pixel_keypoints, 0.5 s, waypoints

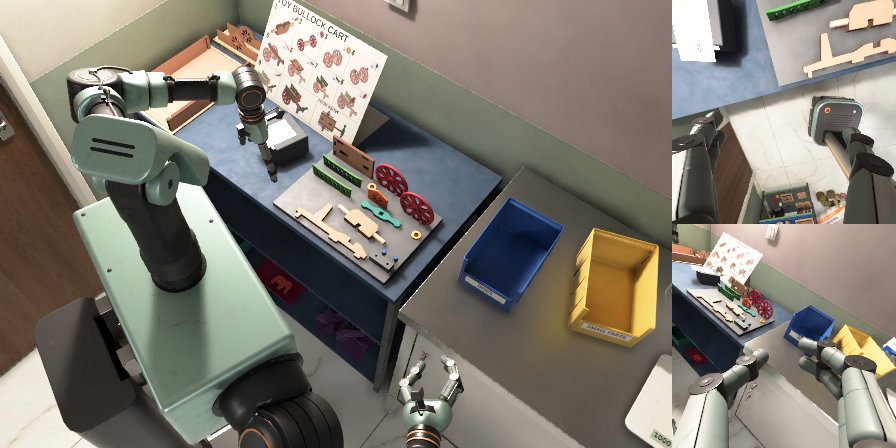R 191 280 1120, 24 -61 76, 90 -15 -41, 33, tips 0 -26 145, 12 24 146, -12 24 146. L -195 -170 1461, 0 56 83, 53 70 -47, 126, tips 0 75 145, 12 -74 147, -12 -74 147. Base. Camera 1367, 0 -56 -83

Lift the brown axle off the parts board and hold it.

R593787505585709506614707504t500500500i500501500m500501500 L423349505441426504414371504 B560499444
